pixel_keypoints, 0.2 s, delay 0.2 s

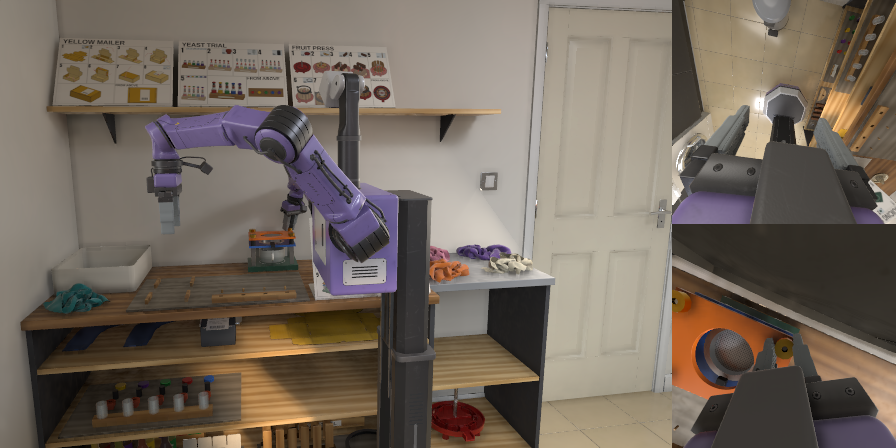R -211 13 2245, -23 88 41, 72 -13 68, 26. L -389 2 1193, 0 98 17, -18 -17 97, 94. Base. Camera 1417, 0 -98 -17

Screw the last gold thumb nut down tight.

R454467496449503504456502496 L332424500 B500500500
